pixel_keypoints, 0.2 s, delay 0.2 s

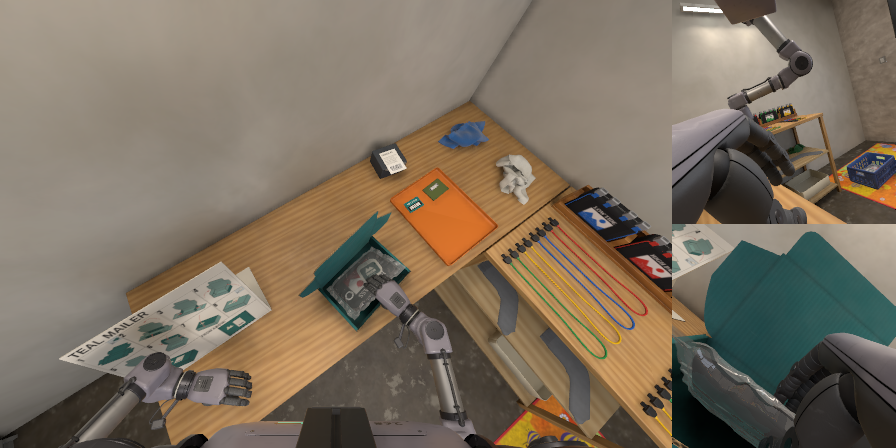R 116 216 769, -41 -14 90, -57 -74 -37, 26, tips 15 19 124, 22 60 126, 5 60 126, -12 58 122, -30 54 109. L -273 499 639, 56 60 58, -83 35 44, 30, tips 15 -24 124, 23 -70 125, 5 -69 125, -13 -69 122, -33 -71 109. Base. Head 0 69. Camera 1685, 0 -36 -93

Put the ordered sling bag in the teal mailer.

R553613501538601505528586509t500500500i500502500m500501500r500502500l500502500 L366749500t500500500i500500500m500500500r500500500l500500500 B500500500 E500500
